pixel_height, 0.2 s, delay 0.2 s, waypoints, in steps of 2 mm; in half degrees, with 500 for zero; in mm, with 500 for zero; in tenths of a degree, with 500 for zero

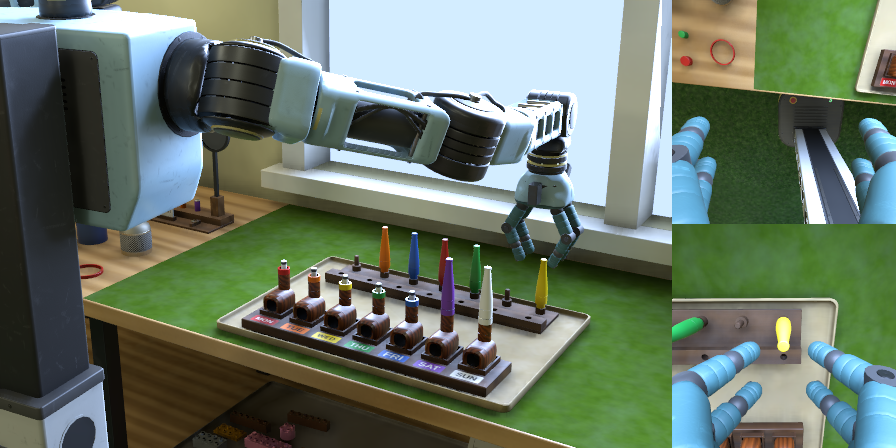R 316 537 1398, 0 100 0, 84 0 -54, 36, tips 19 -26 131, 19 26 131, -19 27 131, -19 -27 131. L -360 352 1479, 0 100 0, 89 0 -46, 112, tips 19 66 131, 19 -66 131, -19 -66 131, -19 66 131. Base. Camera 1439, 0 33 94, 100 1 0

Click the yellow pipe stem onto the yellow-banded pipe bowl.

R538274432500501500475t500514499i500484498m500484498r500516498 L109126544500500500500 B500500500
